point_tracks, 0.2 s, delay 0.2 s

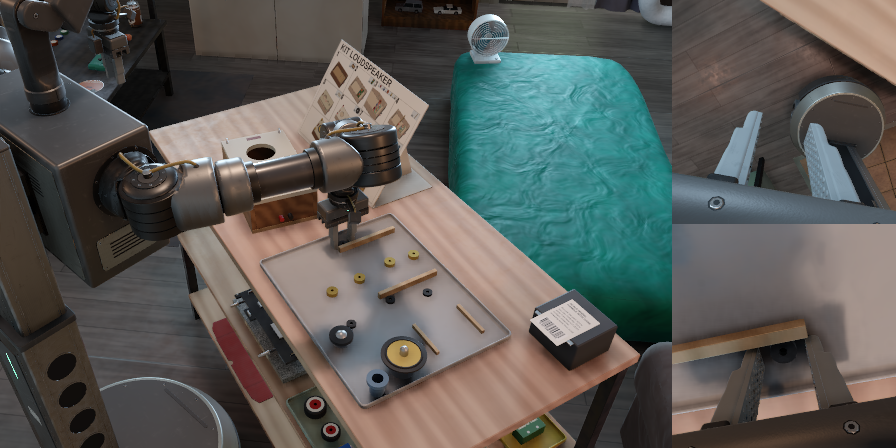R 16 38 1635, 0 77 64, -86 32 -39, 35. L -561 -377 1762, -1 77 64, 72 45 -53, 36. Base. Camera 1892, 1 -77 -64
0: (342.1, 198.8, 1.558)
1: (351.6, 235.2, 1.646)
2: (331.5, 242.9, 1.624)
10: (104.8, 29.9, 1.686)
11: (120.6, 78.4, 1.747)
12: (108.4, 70.9, 1.777)
base: (0.000, 0.000, 0.000)

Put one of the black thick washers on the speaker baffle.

0: (342.0, 199.1, 1.559)
1: (350.1, 236.0, 1.645)
2: (333.0, 242.7, 1.626)
10: (104.7, 29.9, 1.686)
11: (120.5, 78.3, 1.747)
12: (108.4, 70.9, 1.777)
